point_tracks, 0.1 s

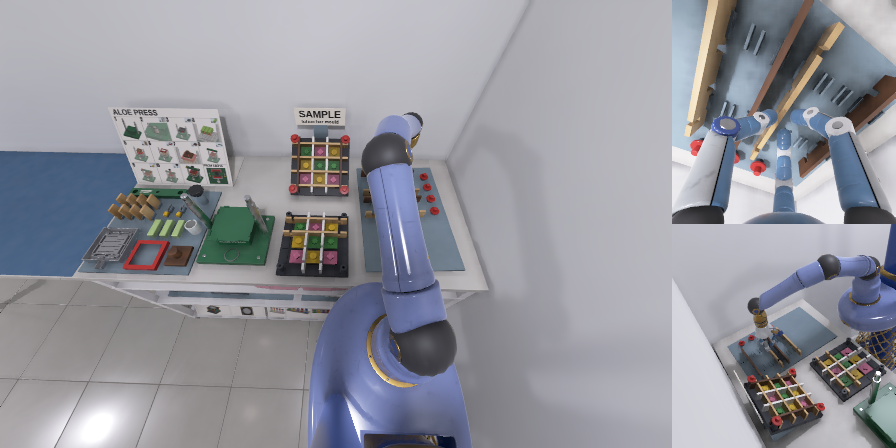R 225 -160 889, 0 55 83, -2 -83 55, 19, tips 0 -17 146, 15 9 147, -15 9 147. Base. Head 1 57. Camera 735, 0 -54 -84
0: (398.8, 158.8, 0.789)
1: (392.4, 186.3, 0.879)
2: (390.9, 179.1, 0.900)
3: (0.000, -0.017, 0.146)
4: (0.015, 0.009, 0.147)
5: (-0.015, 0.009, 0.147)
base: (0.000, 0.000, 0.000)
head: (0.024, 0.994)

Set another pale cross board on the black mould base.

0: (399.1, 159.4, 0.793)
1: (392.7, 186.6, 0.883)
2: (391.2, 179.5, 0.904)
4: (0.015, 0.009, 0.146)
